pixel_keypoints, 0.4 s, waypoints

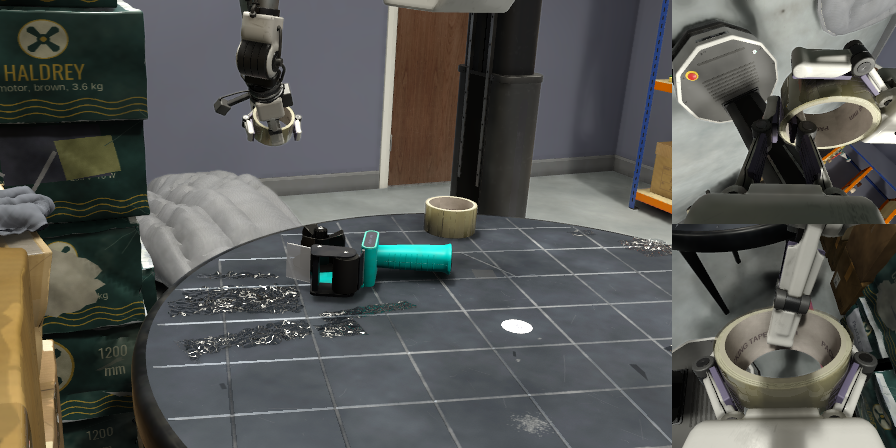R -129 -186 1602, 19 79 -59, -97 4 -25, 87. L -125 -186 1592, 9 56 82, -20 -80 57, 9. Camera 1149, 3 -95 -32

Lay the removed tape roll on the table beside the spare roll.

R430310500461366499415368501 L431307499440361498441371501
